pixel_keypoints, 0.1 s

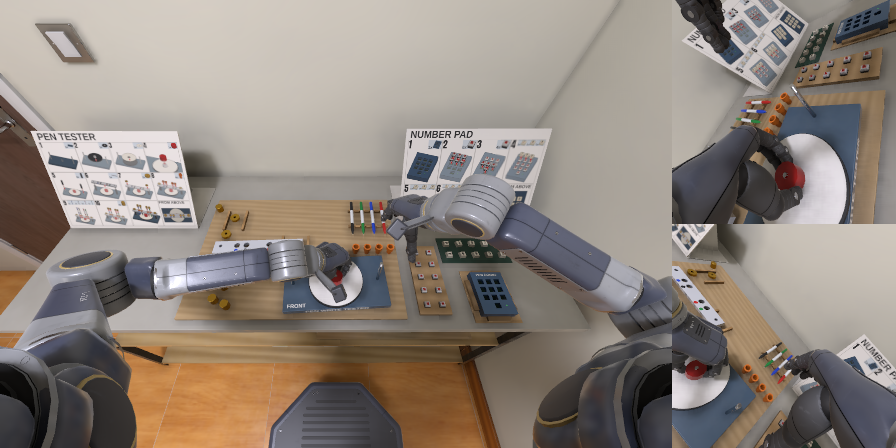R 138 26 568, 0 62 78, -34 -74 58, 96, tips 15 -12 123, 21 106 124, 4 106 125, -13 107 122, -28 104 102. L -1 137 673, 0 62 78, -66 59 -46, 28, tips 19 -24 124, 24 -68 125, 5 -67 125, -10 -43 56, -22 -42 51. Base. Head 0 52. Camera 674, 0 -62 -79

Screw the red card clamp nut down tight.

R573460500 L499540500494582505503570494t491469488i498516495m500513494r500500500l500500500 B500500500
